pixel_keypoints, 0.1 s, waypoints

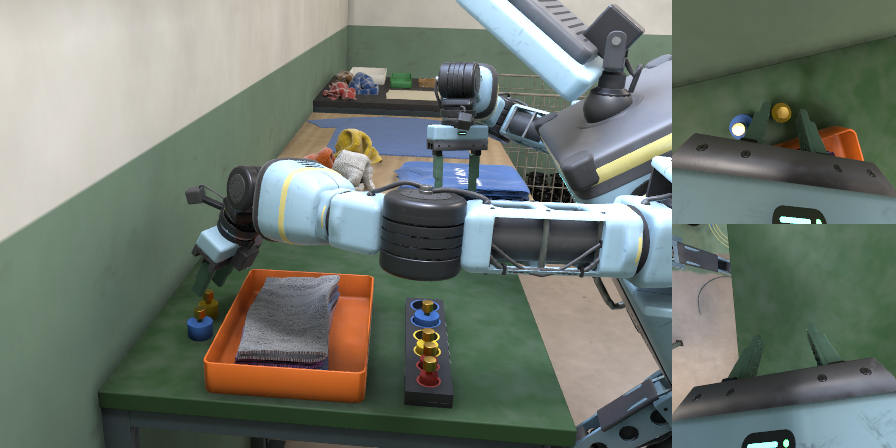R 239 -76 1349, 0 98 19, -98 3 -19, 61. L -208 97 1106, -44 71 55, 55 -27 79, 37. Base. Camera 530, 2 -94 -33

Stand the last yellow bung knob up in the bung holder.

R619352500636441500598443499 L400517503 B500500500
